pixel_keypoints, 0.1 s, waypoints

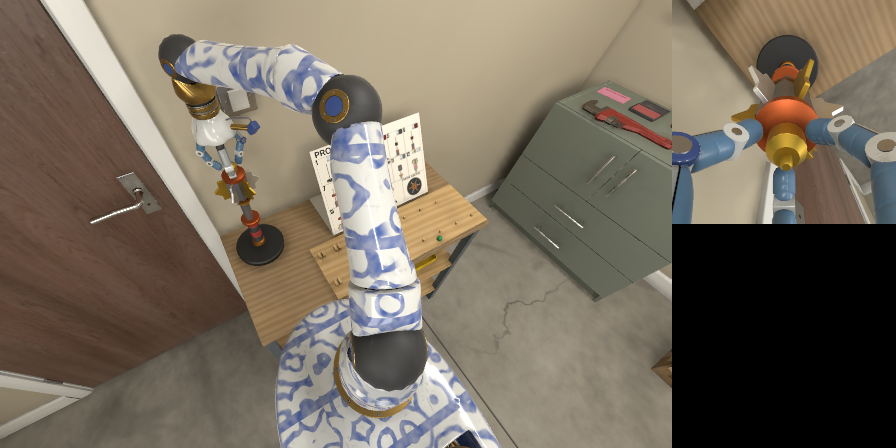R -259 -142 716, 2 57 82, -58 68 -45, 38, tips 0 -27 146, 23 14 146, -24 14 146. Base. Head -29 54. Camera 867, 0 -58 -81

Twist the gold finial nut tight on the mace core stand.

R374350499397399504389425495t500501500i500500500m500501500 B499499501 E500500
